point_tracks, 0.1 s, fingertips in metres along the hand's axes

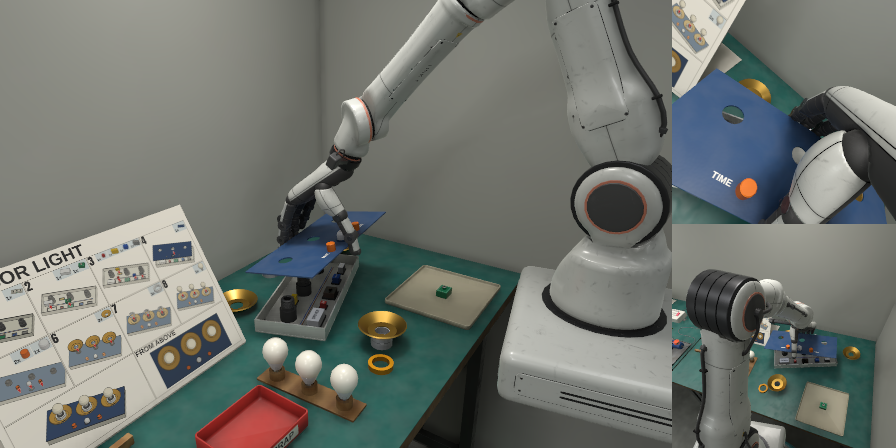R -36 48 1076, 14 95 30, -87 -3 50, 136, tips 21 -18 173, 31 157 173, 6 149 176, -18 153 171, -40 148 145. Base. Camera 594, -1 -93 -37
0: (309.6, 191.5, 1.040)
1: (350.4, 247.3, 1.037)
2: (288.3, 243.7, 1.115)
3 thumb: (0.021, -0.018, 0.173)
4 index: (0.031, 0.157, 0.173)
5 middle: (0.006, 0.149, 0.176)
6 ring: (-0.018, 0.153, 0.171)
7 little: (-0.040, 0.148, 0.145)
base: (0.000, 0.000, 0.000)

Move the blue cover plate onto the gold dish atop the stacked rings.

0: (312.5, 190.5, 1.030)
1: (352.2, 247.9, 1.018)
2: (293.9, 242.9, 1.109)
3 thumb: (0.018, -0.005, 0.175)
4 index: (0.030, 0.135, 0.179)
5 middle: (0.006, 0.145, 0.177)
6 ring: (-0.018, 0.147, 0.173)
7 little: (-0.040, 0.147, 0.146)
